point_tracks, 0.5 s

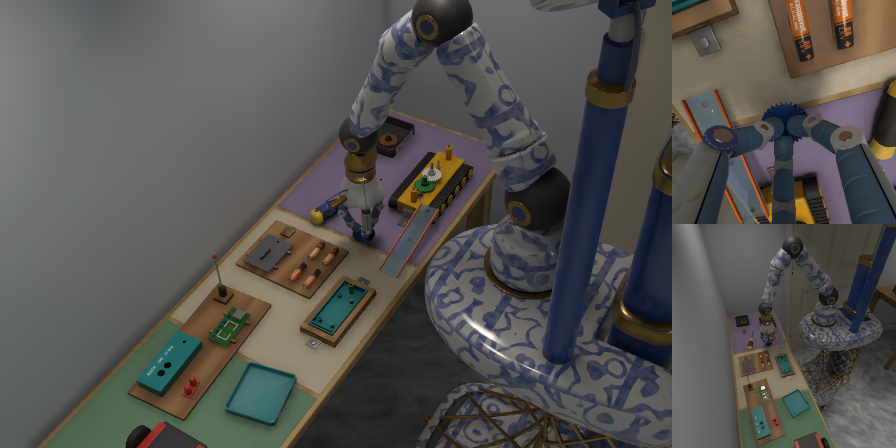R 58 9 1814, 6 71 70, -17 -68 71, 5, tips 0 -9 146, 10 6 146, -9 5 146. Base. Camera 2102, -6 -71 -70
0: (360.5, 184.8, 1.730)
1: (364.1, 231.6, 1.805)
2: (361.8, 223.5, 1.823)
3: (0.000, -0.009, 0.146)
4: (0.010, 0.006, 0.146)
5: (-0.009, 0.005, 0.146)
base: (0.000, 0.000, 0.000)

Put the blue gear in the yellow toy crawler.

0: (381.1, 140.0, 1.712)
1: (384.4, 188.2, 1.789)
2: (380.1, 182.4, 1.803)
3: (0.000, 0.000, 0.140)
4: (-0.002, -0.002, 0.139)
5: (0.003, -0.002, 0.139)
